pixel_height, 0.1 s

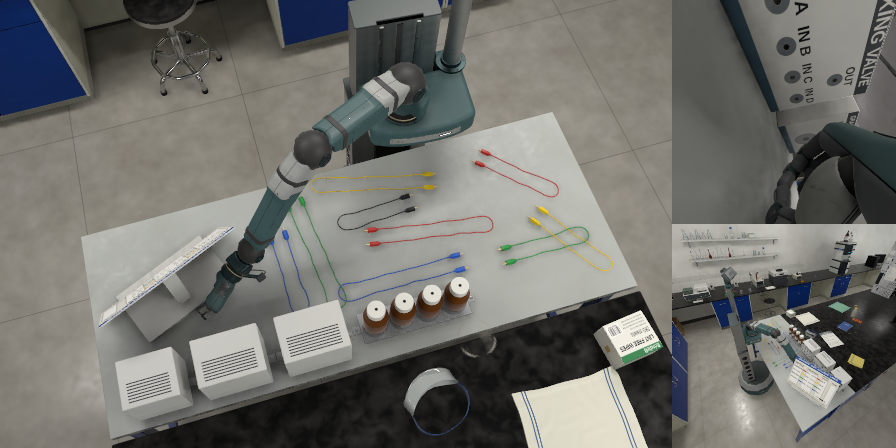R -438 1932 604, -64 76 -9, -26 -33 -91, 0, tips 18 40 105, 19 51 107, 6 44 68. Base. Camera 1943, -3 91 41, 100 3 0

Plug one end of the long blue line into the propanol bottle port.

R198311012488506497501t500501500i501498499m500500501
